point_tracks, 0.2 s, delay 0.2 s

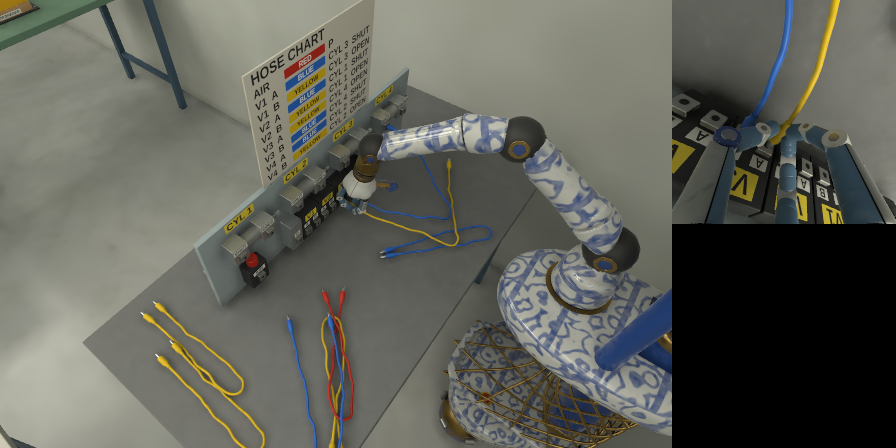R 45 -55 1277, -18 50 85, -54 67 -51, 6, tips 0 -14 146, 7 7 143, -3 8 143. Base. Camera 1042, 0 -61 -79
0: (360.1, 179.8, 1.175)
1: (353.1, 201.1, 1.284)
2: (348.4, 207.0, 1.271)
3: (0.000, -0.014, 0.146)
4: (0.007, 0.007, 0.143)
5: (-0.003, 0.008, 0.143)
base: (0.000, 0.000, 0.000)

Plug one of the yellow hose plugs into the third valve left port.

0: (363.0, 180.6, 1.169)
1: (355.1, 202.6, 1.276)
2: (351.5, 207.1, 1.266)
3: (0.000, 0.001, 0.138)
4: (-0.007, -0.003, 0.133)
5: (0.008, -0.004, 0.134)
